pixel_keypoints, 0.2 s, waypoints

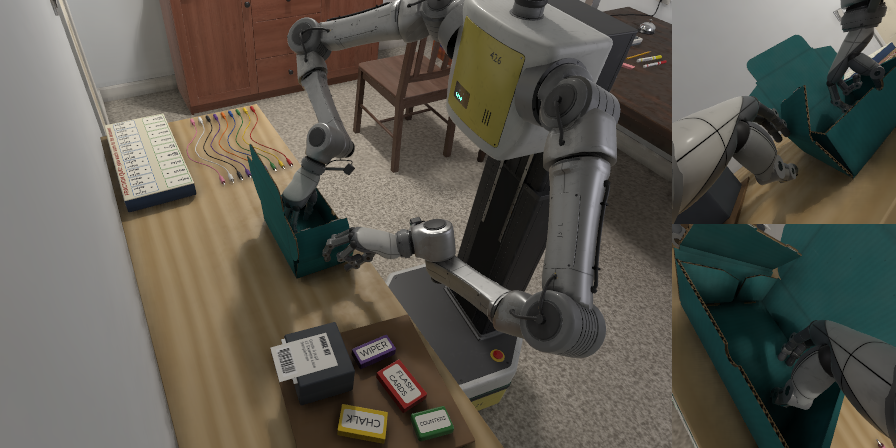R -97 -4 1291, -9 70 71, -60 53 -60, 45, tips 14 20 134, 26 81 135, 7 81 135, -11 44 72. L 8 84 1133, -65 55 52, 76 47 45, 45, tips 14 -20 134, 26 -81 135, 7 -81 136, -11 -44 71. Base. Camera 911, 3 -72 -69

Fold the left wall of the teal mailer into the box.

R466449505470491502456507506t500501501i500500500m500500500r500500500 L535503503510551505488527504t500500500i500501500m500500500r500500500 B500500500
